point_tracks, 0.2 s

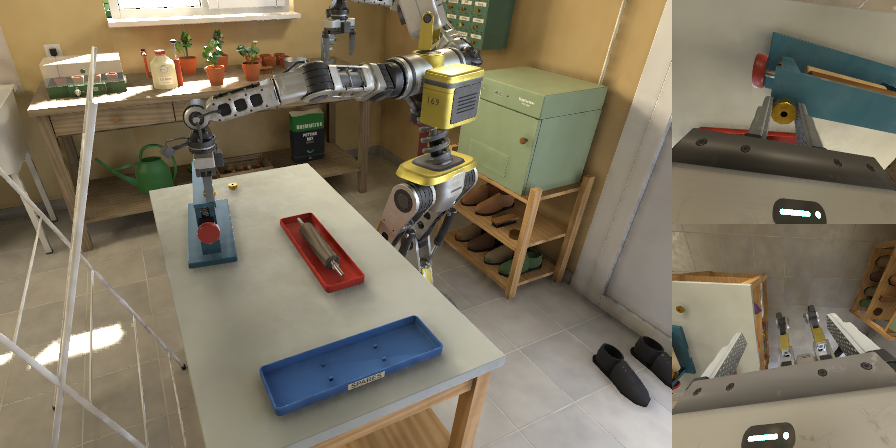R 12 -639 1679, 0 86 51, 76 -33 55, 110. L -328 -78 1159, 0 86 51, -29 -49 82, 30. Base. Camera 720, 0 -86 -51
0: (338.4, 17.8, 1.617)
1: (324.8, 54.9, 1.643)
2: (351.1, 50.8, 1.715)
10: (201.7, 149.1, 1.098)
11: (208.1, 188.6, 1.180)
12: (209.1, 197.0, 1.139)
base: (0.000, 0.000, 0.000)

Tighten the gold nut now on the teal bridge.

0: (338.5, 17.8, 1.617)
1: (324.9, 54.8, 1.643)
2: (351.2, 50.8, 1.715)
10: (202.0, 149.0, 1.099)
11: (210.6, 190.9, 1.169)
12: (207.1, 194.4, 1.151)
